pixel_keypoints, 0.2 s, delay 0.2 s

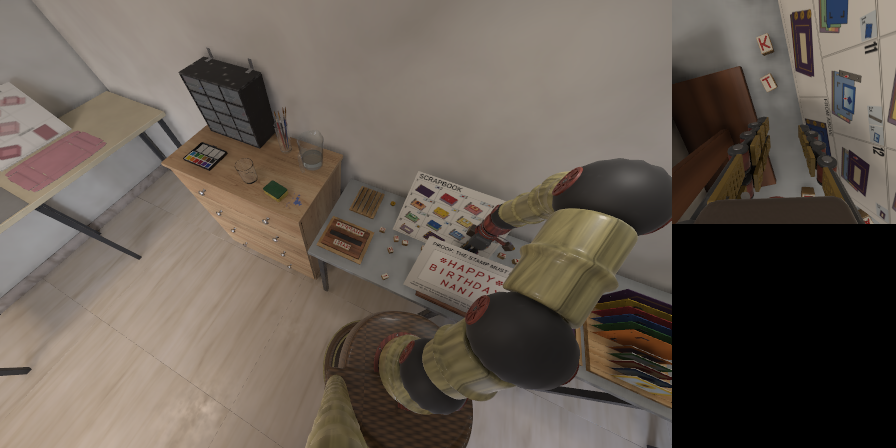R 522 117 931, -3 51 86, 61 -68 42, 38. Base. Camera 960, 0 -50 -86

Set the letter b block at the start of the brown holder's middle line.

R674539475651564479656549478 B500500500
